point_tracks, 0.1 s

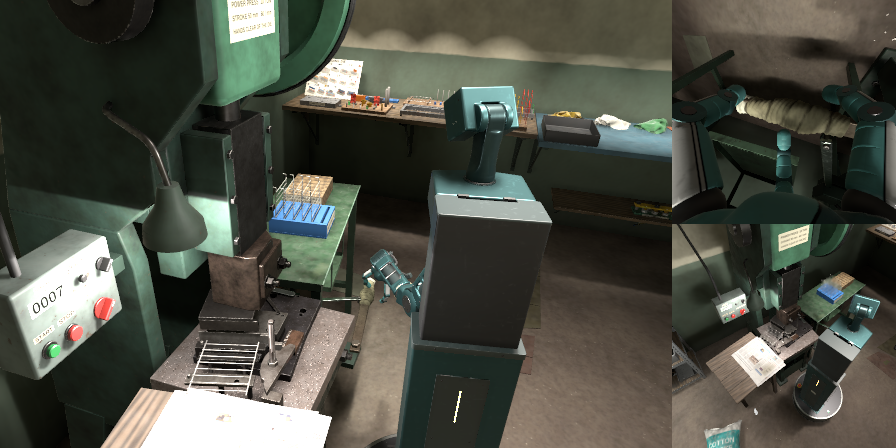R 159 247 1877, -20 66 72, -65 46 -60, 80, tips 0 -58 152, 50 29 152, -26 15 149. Base. Camera 1754, 3 -88 -47
0: (384.2, 268.3, 1.790)
1: (383.5, 279.6, 1.907)
2: (368.0, 293.6, 1.847)
3: (0.000, -0.058, 0.152)
4: (0.050, 0.029, 0.152)
5: (-0.026, 0.015, 0.149)
base: (0.000, 0.000, 0.000)

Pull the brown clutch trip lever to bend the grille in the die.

0: (383.9, 268.0, 1.790)
1: (383.9, 278.9, 1.910)
2: (366.9, 294.3, 1.843)
3: (0.000, -0.057, 0.152)
5: (-0.042, 0.024, 0.152)
